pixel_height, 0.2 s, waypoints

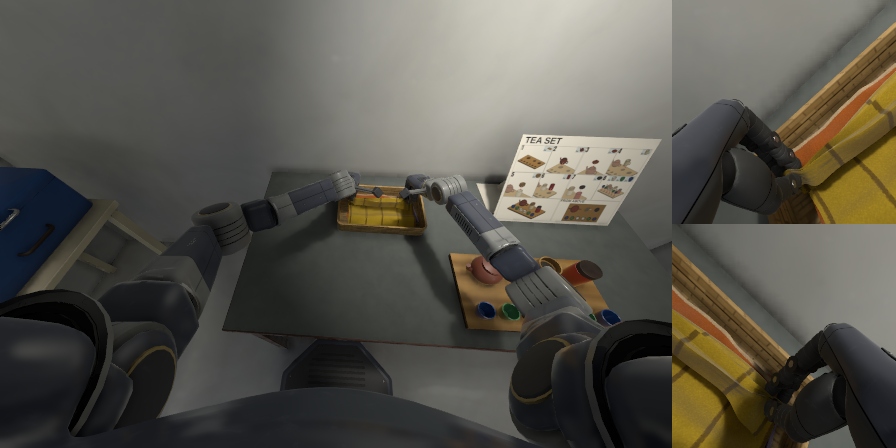R 264 629 543, -2 99 14, -13 -14 98, 1, tips 16 29 124, 24 45 124, 7 45 125, -10 43 56, -22 42 51. L 61 627 552, 4 99 14, -25 14 -96, 0, tips 15 -33 124, 22 -47 125, 5 -45 124, -10 -43 56, -22 -42 51. Base. Head 3 56. Camera 695, 0 83 56, 100 0 0

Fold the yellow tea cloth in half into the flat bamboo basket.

R407200057500500500499t500520494i496492496m498492496r500499501l500500500 L351198060499500501500t502480493i498508496m500508495r500500500l500500500 B500500500 E497500
